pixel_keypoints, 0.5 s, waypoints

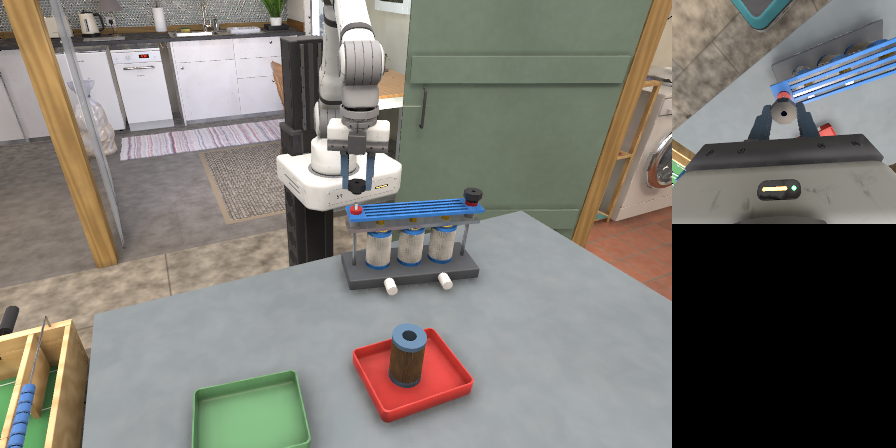R 41 -82 831, 0 84 54, 99 6 -10, 34. Camera 583, 0 -86 -51

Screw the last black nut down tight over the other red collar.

R521369523514456515524456519
